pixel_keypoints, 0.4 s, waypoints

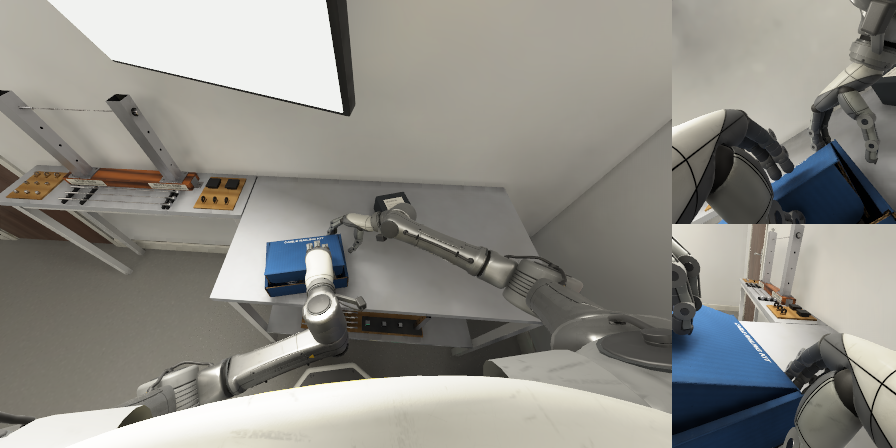R 17 63 820, -41 70 58, -75 -62 22, 72, tips 12 8 134, 22 99 135, 6 94 135, -11 94 131. L -39 114 696, -8 17 98, 14 98 -16, 40, tips 14 -20 133, 25 -76 134, 7 -77 134, -12 -79 131. Base. Head -6 53. Camera 1534, 0 -60 -80

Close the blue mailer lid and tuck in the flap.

R519490499512538500495518495t500500500i505480500m500500500r500500500 L486555531487574521484549524t503486499i500494501m500494501r500494500
